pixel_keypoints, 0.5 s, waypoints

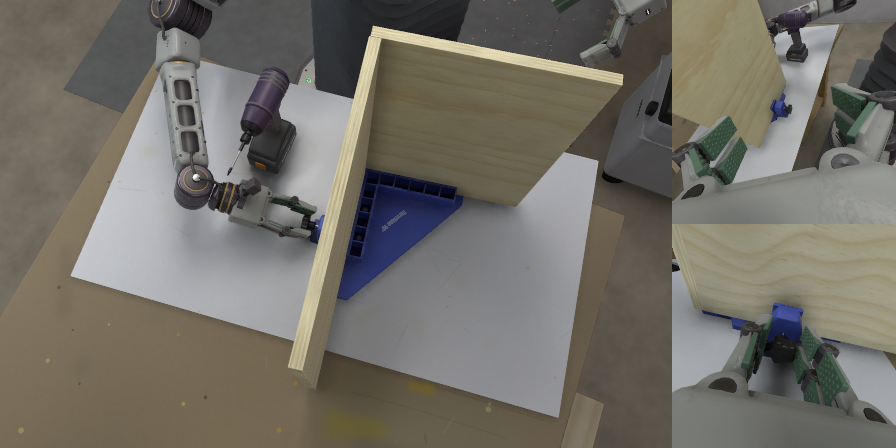R -69 -6 1208, 93 29 24, -23 94 -25, 39. L 412 -338 1026, -77 42 48, -28 -90 33, 112. Camera 1207, 0 -31 -95

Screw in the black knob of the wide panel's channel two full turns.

R407500503466498490464511511 L799154500715171500746259500
